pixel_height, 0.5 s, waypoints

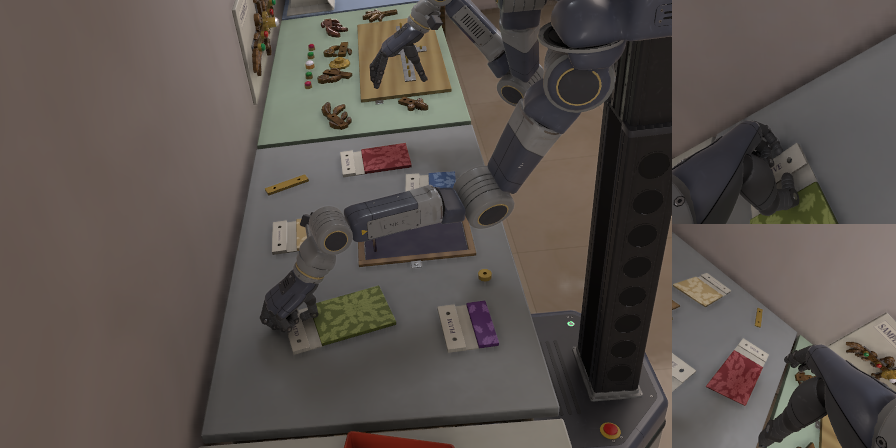R 56 751 1563, 0 100 0, -100 0 1, 96, tips 15 -12 123, 21 106 124, 4 106 125, -13 107 122, -28 104 102. L -214 944 945, 5 100 1, 97 -5 26, 17, tips 17 -24 106, 17 -68 108, 6 -44 68, -10 -40 61, -21 -40 55. Base. Camera 944, -8 60 80, 99 14 0

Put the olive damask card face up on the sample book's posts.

R399079193500500500500 L289310040500500500485t501489497i502511495m500500496r500499496l500499497 B500500500
